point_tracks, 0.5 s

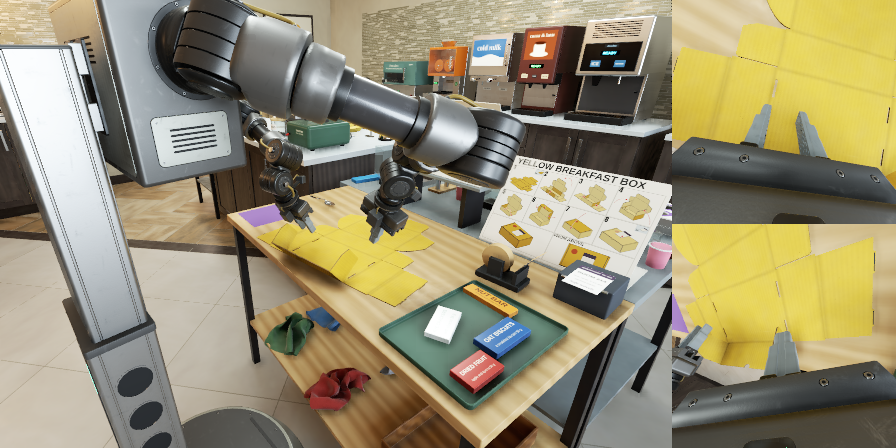R 101 36 967, -16 67 73, 67 62 -41, 0. L -93 9 1187, 37 62 69, 73 27 -63, 34. Base. Camera 1349, -2 -91 -41
0: (385.5, 204.7, 0.880)
1: (370.8, 234.4, 0.971)
2: (376.3, 239.2, 0.963)
10: (289.3, 201.3, 1.104)
11: (312.0, 228.2, 1.170)
12: (300.5, 223.6, 1.205)
base: (0.000, 0.000, 0.000)

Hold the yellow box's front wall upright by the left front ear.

0: (387.8, 204.5, 0.879)
1: (372.7, 234.2, 0.971)
2: (378.1, 239.0, 0.962)
10: (277.7, 203.4, 1.107)
11: (304.2, 225.9, 1.178)
12: (293.1, 221.4, 1.213)
